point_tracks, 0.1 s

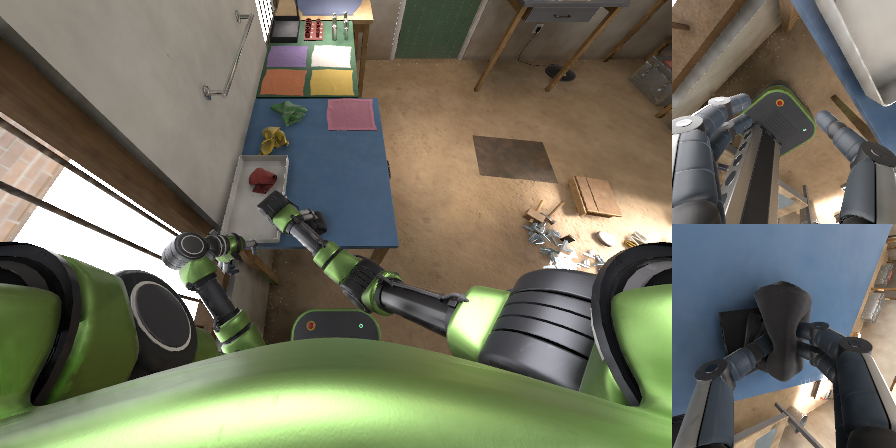R -96 -8 876, 57 -3 82, 60 -67 -44, 13, tips 0 -15 144, 12 14 146, -12 15 146. L -312 122 760, 0 45 89, 71 -63 32, 65, tips 0 42 146, 12 -41 147, -12 -41 147. Base. Head 0 63. Camera 1575, 0 -45 -89
0: (287.5, 221.4, 0.777)
1: (308.1, 223.6, 0.883)
2: (312.7, 218.0, 0.868)
3: (0.000, -0.015, 0.144)
4: (0.012, 0.014, 0.146)
5: (-0.012, 0.015, 0.146)
10: (228.0, 246.3, 0.653)
11: (253.5, 250.5, 0.773)
12: (232.4, 267.7, 0.746)
13: (0.000, 0.042, 0.146)
14: (0.012, -0.041, 0.147)
15: (-0.012, -0.041, 0.147)
base: (0.000, 0.000, 0.000)
head: (0.001, 1.101)

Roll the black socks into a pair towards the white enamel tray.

0: (288.0, 220.1, 0.773)
1: (307.1, 224.0, 0.881)
2: (311.9, 218.6, 0.869)
3: (0.000, -0.016, 0.145)
4: (0.012, 0.015, 0.146)
10: (228.0, 246.3, 0.653)
11: (253.5, 250.5, 0.773)
12: (232.4, 267.8, 0.746)
15: (-0.012, -0.040, 0.147)
head: (0.003, 1.100)
